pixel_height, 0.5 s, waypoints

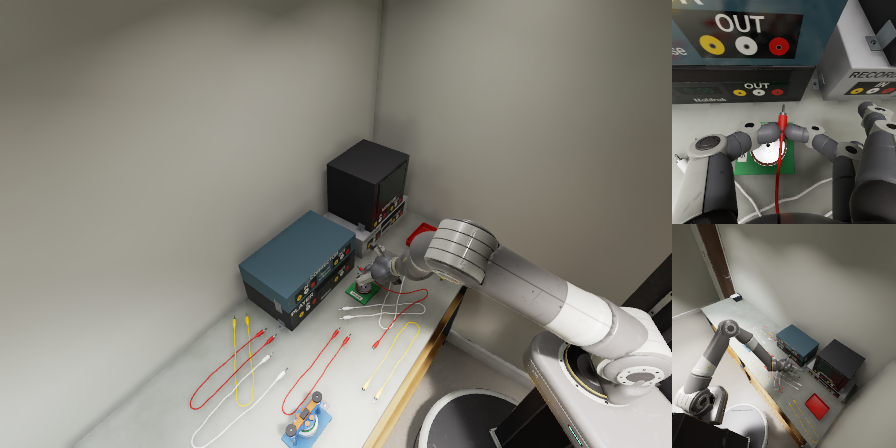R 99 941 799, -50 70 51, 69 -4 73, 4, tips 0 -16 158, 30 103 172, 0 11 161, -30 106 171. Base. Camera 1017, 0 67 75, 100 1 0

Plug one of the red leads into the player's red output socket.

R357273048500505500496t500519488i500495503m500470477r500493504 B500500500
